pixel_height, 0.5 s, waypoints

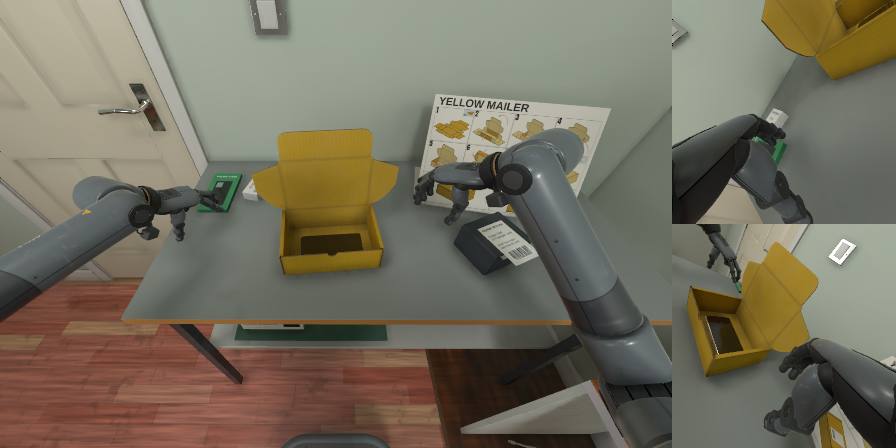R 216 403 424, -7 99 7, -63 -10 77, 60, tips 17 9 124, 27 85 125, 6 85 125, -16 85 121. L -356 503 481, -6 98 20, -58 13 -80, 96, tips 17 13 122, 29 -106 124, 6 -107 125, -13 -40 66. Base. Head 0 47. Camera 554, 0 73 68, 100 0 0

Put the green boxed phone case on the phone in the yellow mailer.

R434207151500500500501t500500500i500500500m500500500 L205202054520563517500t501499500i500500500m500501500r500500500
